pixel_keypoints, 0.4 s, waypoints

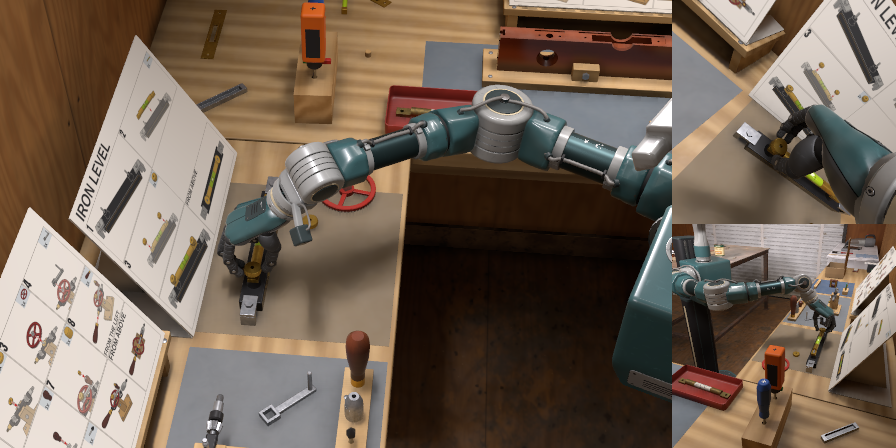R -133 67 1792, 1 67 74, -100 1 1, 27, tips 14 26 124, 24 68 126, 6 67 125, -10 40 61, -21 40 55. Base. Camera 1426, -1 -68 -74

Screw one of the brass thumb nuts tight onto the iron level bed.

R411485500426552505406570495t501504499i500496500m501495500r500500506l500499505 B500500500
